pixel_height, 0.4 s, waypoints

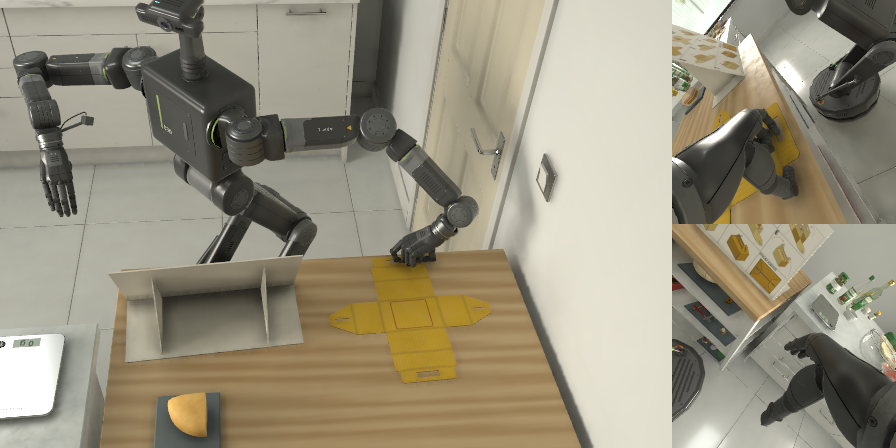R -642 1345 1492, 0 100 0, 34 0 -94, 96, tips 15 -12 123, 21 106 124, 4 106 125, -13 107 122, -28 104 102. L 276 1469 1410, 0 100 0, 99 0 12, 33, tips 15 -15 108, 15 -82 108, 6 -44 69, -10 -40 62, -22 -40 56. Base. Camera 1466, 3 69 73, 100 -5 0

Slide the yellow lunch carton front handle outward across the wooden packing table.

R069195122500500500500t500500500r500500500 L412259007500500500503t501504500i500503500m500500505r500500503l500500503 B500500500
